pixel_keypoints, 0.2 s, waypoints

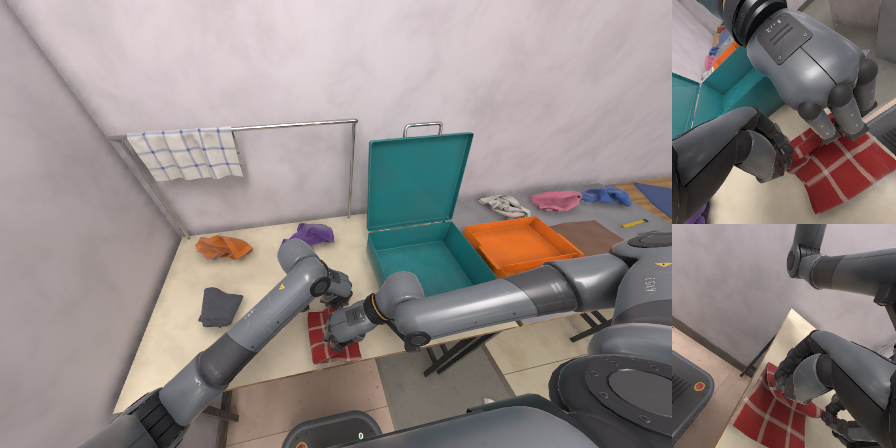R 13 295 554, -14 72 68, -97 2 -23, 0, tips 17 44 122, 24 53 123, 6 55 124, -13 50 121. L -8 223 624, -16 72 68, -97 2 -25, 0, tips 18 -43 121, 24 -56 124, 6 -55 123, -13 -53 121. Base. Head -10 45. Camera 682, 0 -71 -71

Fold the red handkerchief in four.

R518648520512676517504678517t501507497i500497499m500496499r500500500 L508586518497620515504619516t501495498i500504498m500500500r500499500 B500500500
